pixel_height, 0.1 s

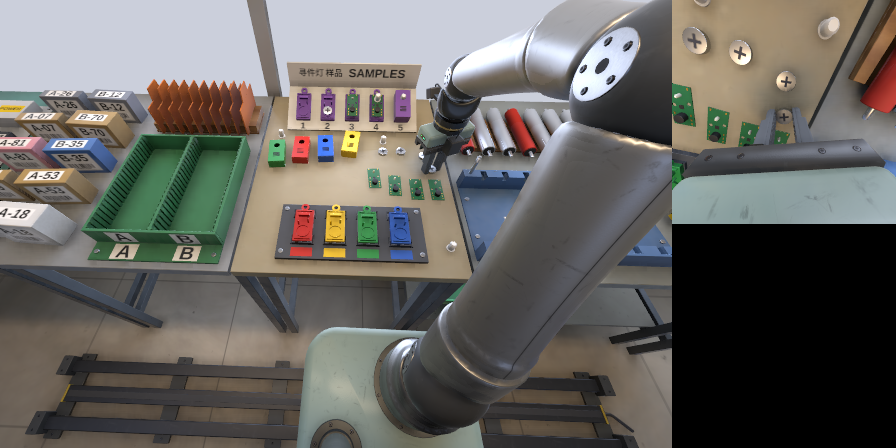R 237 499 491, 0 100 0, 94 0 35, 23. Camera 513, 0 84 54, 100 0 0

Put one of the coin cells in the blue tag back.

R433161036500501500496
